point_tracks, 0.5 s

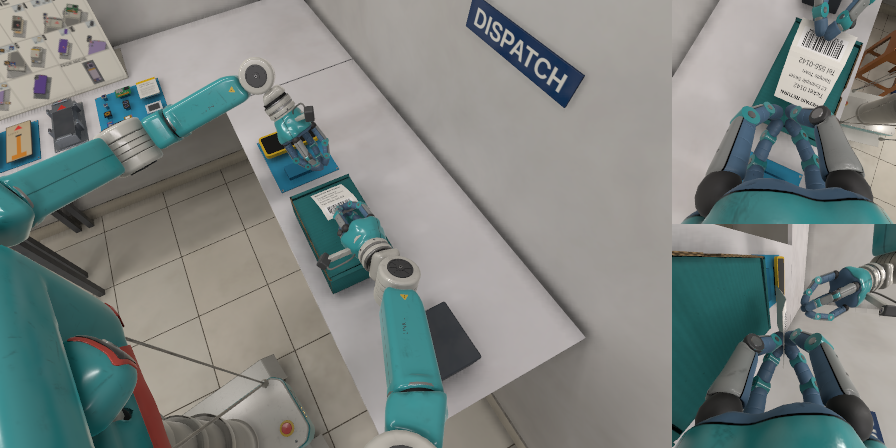R 18 -27 751, -37 -58 73, 52 -78 -35, 0, tips 0 -6 123, 7 0 123, 0 7 122, -6 0 124. L -36 -133 807, 55 74 38, -10 51 -85, 8, tips 0 11 123, 11 0 123, 0 -11 123, -11 0 123. Base. Camera 792, -6 -51 -86
0: (370.0, 246.7, 0.664)
1: (341.4, 213.8, 0.755)
2: (346.6, 206.0, 0.747)
3: (0.000, -0.006, 0.123)
4: (0.007, 0.000, 0.123)
5: (0.000, 0.007, 0.122)
6: (-0.006, 0.000, 0.124)
10: (285.4, 115.3, 0.762)
11: (317.6, 164.6, 0.795)
12: (319.4, 159.8, 0.820)
13: (0.000, 0.011, 0.123)
14: (0.011, 0.000, 0.123)
15: (0.000, -0.011, 0.123)
16: (-0.011, 0.000, 0.123)
base: (0.000, 0.000, 0.000)

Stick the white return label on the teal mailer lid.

0: (372.9, 263.5, 0.690)
1: (344.7, 230.0, 0.781)
2: (349.7, 222.6, 0.774)
3: (0.000, 0.004, 0.118)
4: (-0.006, 0.000, 0.115)
5: (-0.001, -0.004, 0.116)
6: (0.011, 0.000, 0.114)
10: (296.8, 145.8, 0.769)
11: (328.5, 193.2, 0.803)
12: (329.8, 187.5, 0.827)
14: (0.011, 0.000, 0.124)
16: (-0.010, 0.000, 0.124)
